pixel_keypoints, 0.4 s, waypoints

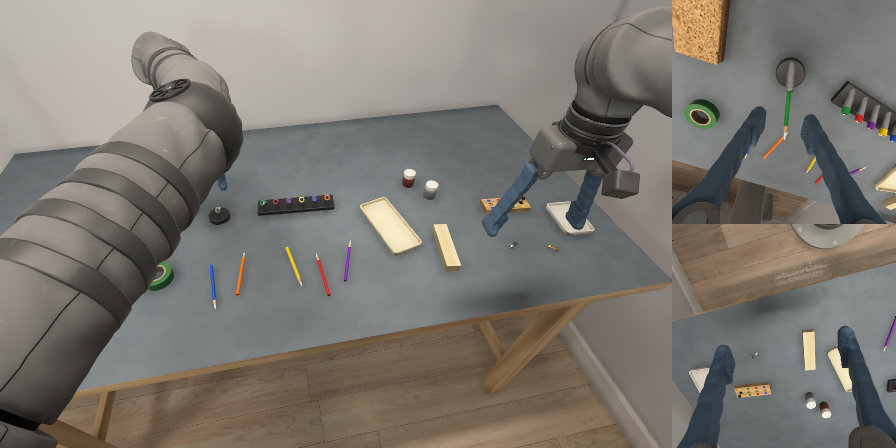R 309 -3 551, 0 68 74, -99 8 -7, 124. L -277 -82 761, 8 79 61, 89 -34 31, 44. Camera 1426, 0 -68 -73

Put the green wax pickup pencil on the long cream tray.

L364402554395465552368480551
